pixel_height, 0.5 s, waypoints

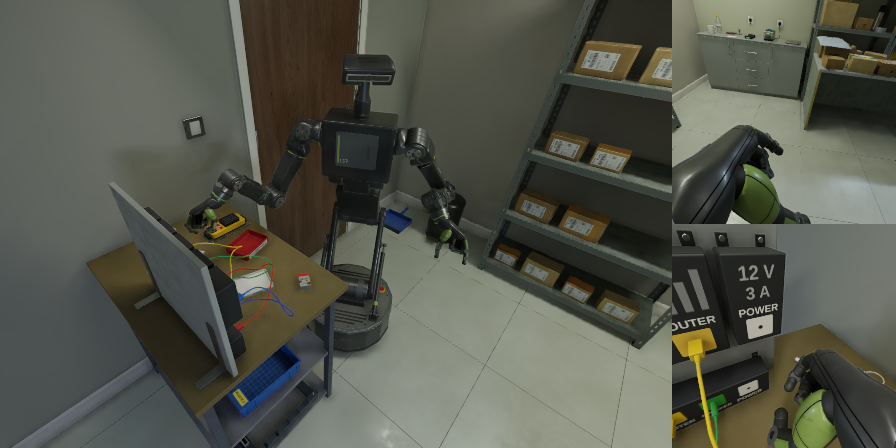R -455 735 896, 2 85 -53, -100 0 -4, 11, tips 17 28 106, 18 65 107, 7 44 74, -10 40 66, -22 39 60. L 428 770 844, -21 75 -63, -95 0 32, 54, tips 15 0 125, 15 -94 126, 7 -44 74, -10 -40 66, -21 -39 59. Base. Camera 909, 2 60 80, 100 -3 0

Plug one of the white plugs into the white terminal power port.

R196235127500431500501t500500500i500500500m500500499r500500499l500500499 L450257139500500500501t500500500i500500500m500500500r500500500l500500499 B500500500
